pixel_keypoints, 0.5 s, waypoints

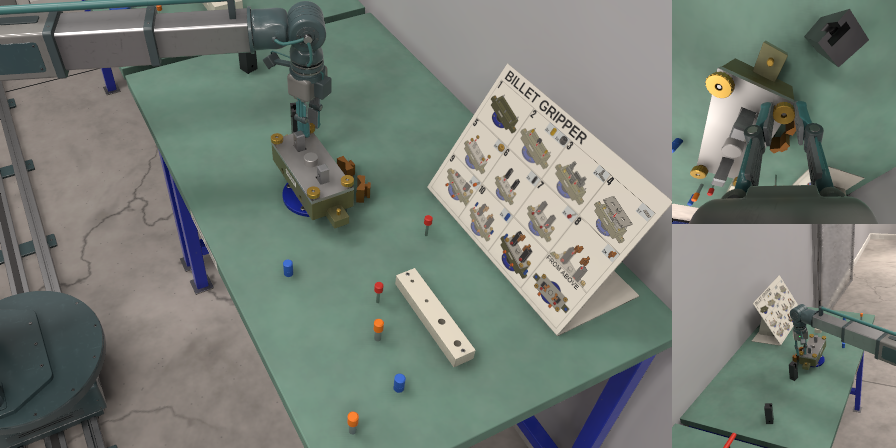R -56 -205 1450, -1 69 73, 56 -60 57, 24. Base. Camera 1027, 0 -69 -73

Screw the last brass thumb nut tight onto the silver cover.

R471278500464349510480353489 B500500500
